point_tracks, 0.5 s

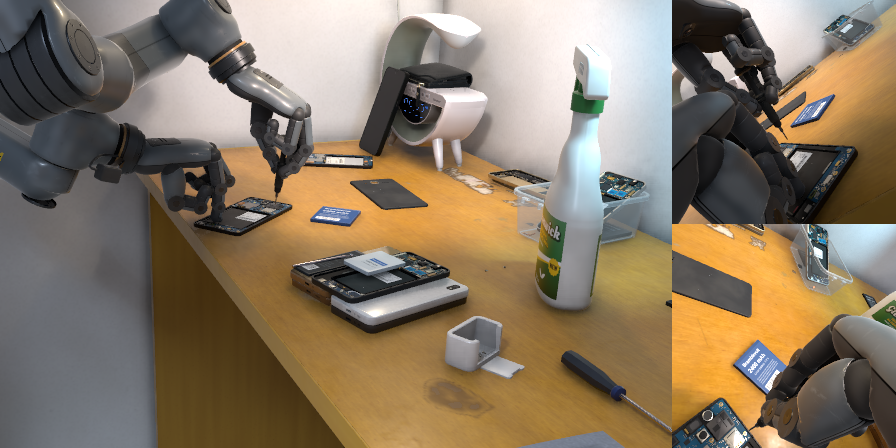R -75 -80 1160, -4 94 33, 99 7 -11, 0, tips 23 41 122, 24 53 124, 6 55 124, -14 43 56. L -156 -18 1146, 39 77 50, -79 56 -24, 0, tips 23 -44 81, 23 -39 119, 6 -44 75, -13 -40 67. Base. Camera 377, 4 -95 -32
0: (280.7, 74.5, 1.121)
1: (272.0, 163.1, 1.162)
2: (286.6, 164.1, 1.159)
3: (0.023, 0.041, 0.122)
4: (0.024, 0.053, 0.124)
5: (0.006, 0.055, 0.124)
6: (-0.014, 0.043, 0.056)
10: (174.2, 135.5, 1.087)
11: (211.9, 213.9, 1.144)
12: (224.3, 205.5, 1.149)
13: (0.023, -0.044, 0.081)
14: (0.023, -0.039, 0.119)
15: (0.006, -0.044, 0.075)
16: (-0.013, -0.040, 0.067)
base: (0.000, 0.000, 0.000)

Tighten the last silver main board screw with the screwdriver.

0: (278.0, 71.1, 1.132)
1: (271.8, 160.8, 1.164)
2: (280.9, 157.9, 1.180)
3: (0.022, 0.061, 0.113)
4: (0.023, 0.044, 0.120)
5: (0.006, 0.041, 0.116)
10: (174.7, 140.5, 1.090)
11: (211.5, 218.6, 1.148)
12: (223.9, 210.3, 1.152)
13: (0.023, -0.044, 0.080)
14: (0.023, -0.035, 0.117)
15: (0.006, -0.044, 0.076)
